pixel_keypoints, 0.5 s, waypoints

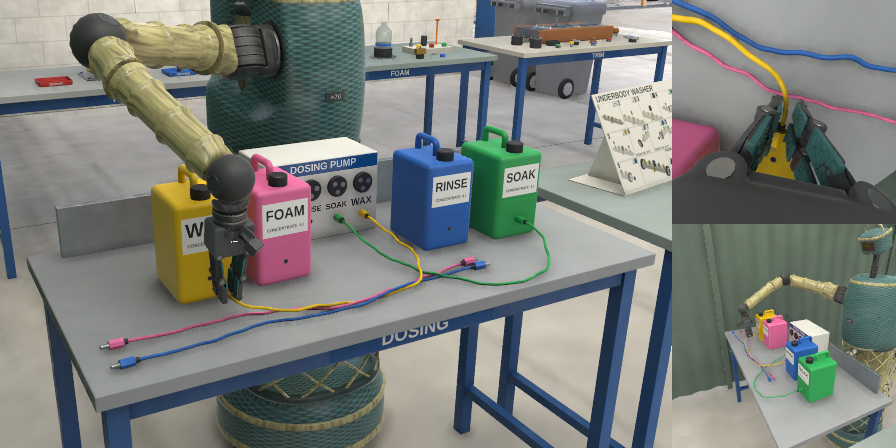R -207 122 1531, -9 88 47, -88 16 -46, 16. Base. Camera 719, 1 -94 -35

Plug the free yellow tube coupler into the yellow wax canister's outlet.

R386508509389587507379590511 B500500500
